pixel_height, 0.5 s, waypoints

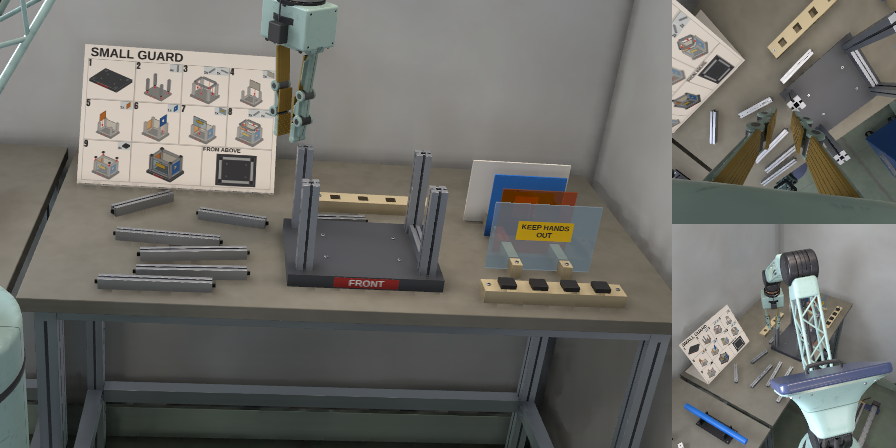R -26 652 1745, -1 100 -1, 72 0 -70, 30. Base. Camera 888, 4 44 90, 100 -9 0

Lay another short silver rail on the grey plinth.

R330131216501543499500 B500500500
